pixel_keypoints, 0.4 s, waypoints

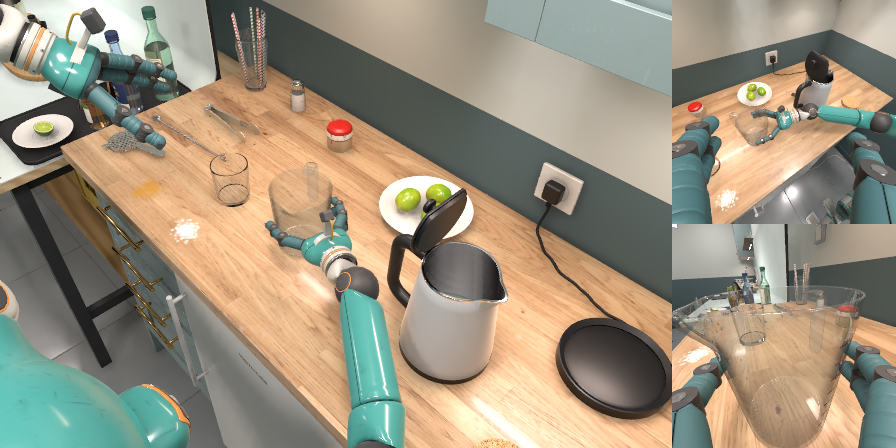R -61 -13 1118, -40 -50 76, 91 -29 29, 116, tips 0 -67 146, 12 67 147, -12 65 147. L -243 -160 796, 80 35 48, 13 69 -71, 126, tips 0 75 146, 12 -74 146, -12 -74 147. Camera 847, 0 -72 -69

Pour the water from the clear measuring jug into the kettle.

R492538500432504499502473501t500492500i500507500m500508500 L234263500t500500500i500500500m500501500
